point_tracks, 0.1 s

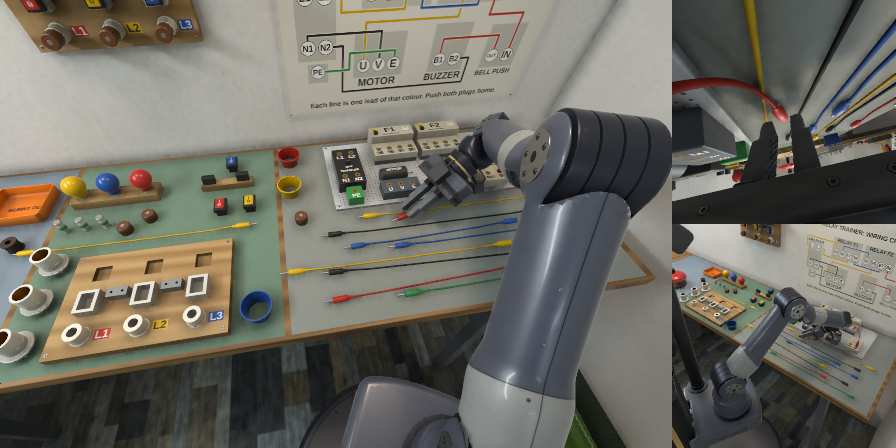R 165 -34 682, -70 64 31, 41 72 -56, 16. Base. Head 20 52. Camera 545, 0 -61 -79
0: (452.9, 170.3, 0.645)
1: (404.5, 202.4, 0.692)
2: (413.3, 213.5, 0.672)
base: (0.000, 0.000, 0.000)
head: (0.347, 0.908)

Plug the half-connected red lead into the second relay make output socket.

0: (450.1, 174.6, 0.651)
1: (402.2, 205.7, 0.699)
2: (410.7, 216.9, 0.679)
